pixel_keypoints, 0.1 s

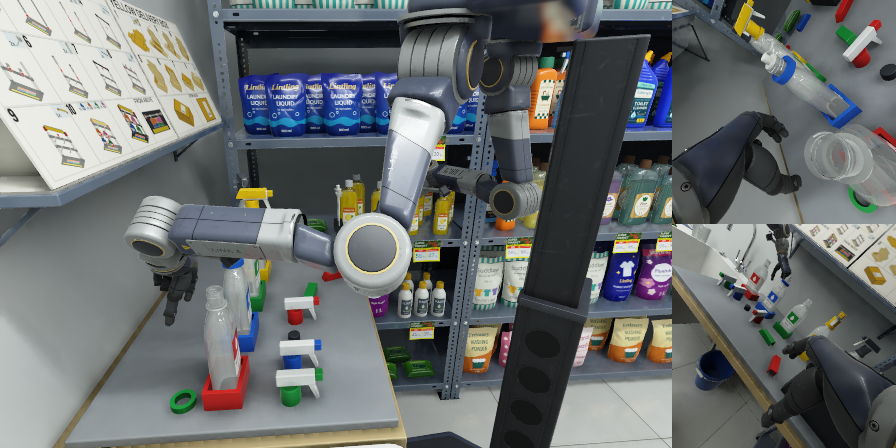R 152 26 1092, -29 94 17, -81 -15 -56, 96, tips 14 -9 124, 24 102 126, 6 102 125, -10 40 66, -21 39 60. L -298 153 681, -27 90 33, 8 37 -93, 61, tips 15 -8 125, 24 -85 125, 6 -84 126, -10 -40 66, -22 -39 60. Base. Camera 563, -1 -93 -36

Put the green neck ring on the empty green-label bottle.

R562455500t500500500i500501500m500500500r500500500l500500500 L342575472333682476344643471t500500500i500500500m500500500r500500499l500500500 B500500500
